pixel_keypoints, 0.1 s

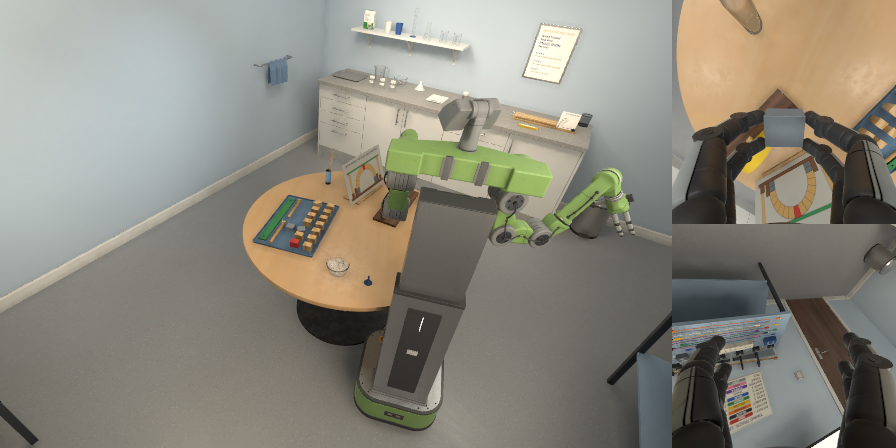R 1175 -25 1492, 66 55 51, 28 -81 51, 126, tips 18 -74 147, 18 74 147, -18 74 147, -18 -74 147. L 349 -233 1980, -5 79 61, -97 11 -22, 41, tips 18 29 146, 18 -28 146, -18 -28 147, -18 29 147. Base. Camera 1332, 6 -79 -61

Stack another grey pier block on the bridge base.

R777464499787511500783469499t500500500i500500500m500500500r500500500 L567405500559435501567434499t500495499i500506499m500505499r500495499 B512489515
